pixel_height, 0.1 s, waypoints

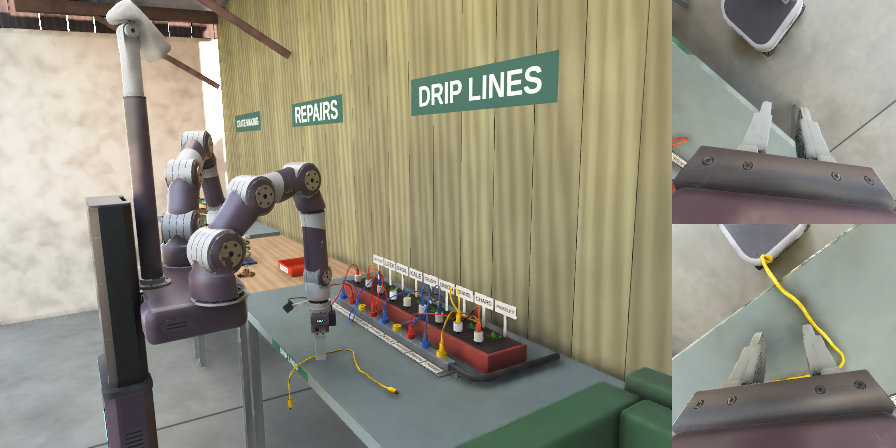R -65 597 1344, 0 100 -1, -6 1 100, 47. L -441 448 1744, -1 98 -21, -85 10 52, 32. Base. Camera 636, -1 17 99, 100 4 0

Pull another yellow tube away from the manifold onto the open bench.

R320350040500501500500 L217268188 B499500500
